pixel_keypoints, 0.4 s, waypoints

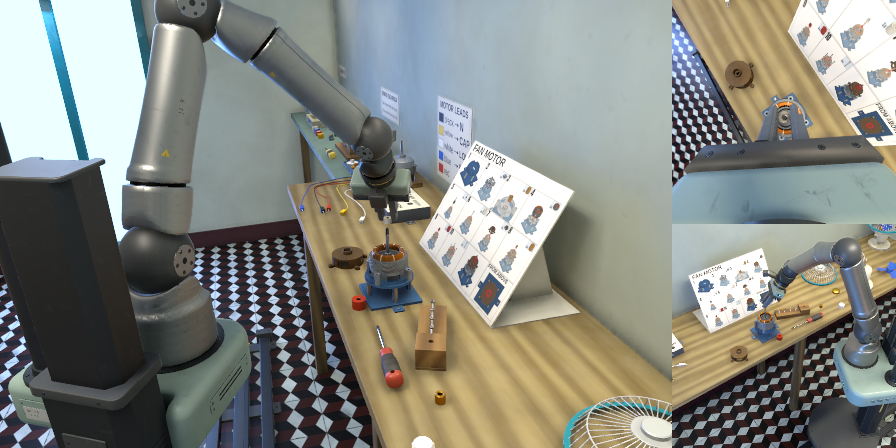R 108 -21 1145, 20 58 79, 96 5 -29, 16. Base. Camera 610, -7 -92 -38

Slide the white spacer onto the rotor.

R541431501543486501557487502 B500500500
